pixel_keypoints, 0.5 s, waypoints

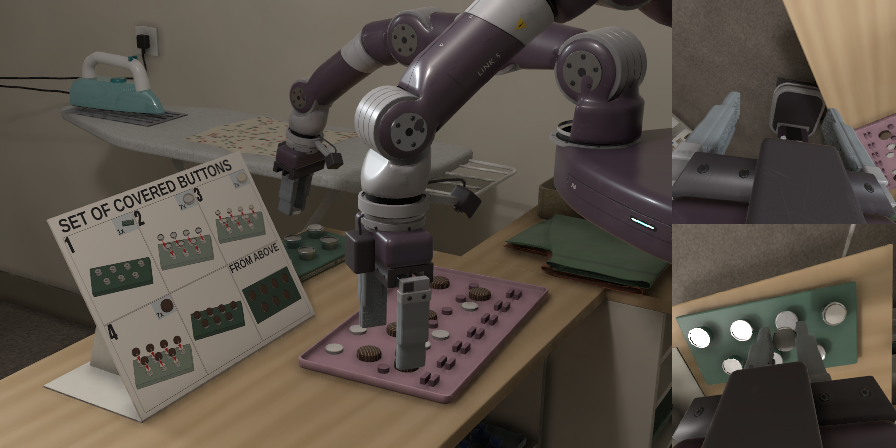R -83 -37 1994, -18 88 45, 60 -26 75, 28. L 57 114 1084, 0 94 33, -32 -31 89, 94. Base. Camera 1503, 0 -94 -33

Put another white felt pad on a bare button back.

R465397504448485505461477503 L556500500534632500575698500 B500500500
